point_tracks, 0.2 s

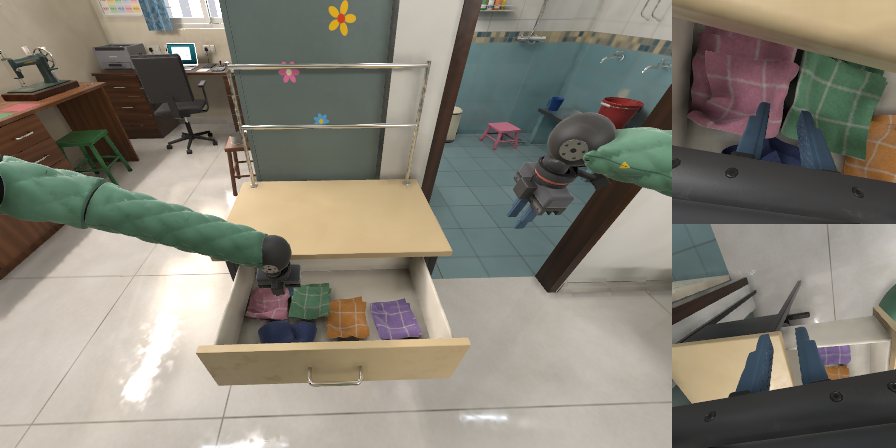R 420 -14 632, 0 63 78, 3 78 -63, 25. L -151 198 800, -1 62 79, 100 -1 3, 29. Base. Head 0 39. Camera 1363, 0 -77 -64
0: (547.7, 177.8, 0.539)
1: (511.9, 209.9, 0.646)
2: (520.5, 224.6, 0.618)
10: (277.3, 270.8, 0.705)
11: (292.0, 290.2, 0.800)
12: (275.1, 290.6, 0.799)
base: (0.000, 0.000, 0.000)
head: (0.002, 0.681)

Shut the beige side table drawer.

0: (547.8, 177.5, 0.538)
1: (512.0, 209.7, 0.646)
2: (520.6, 224.4, 0.617)
10: (272.2, 267.1, 0.682)
11: (288.1, 287.5, 0.777)
12: (270.7, 287.9, 0.776)
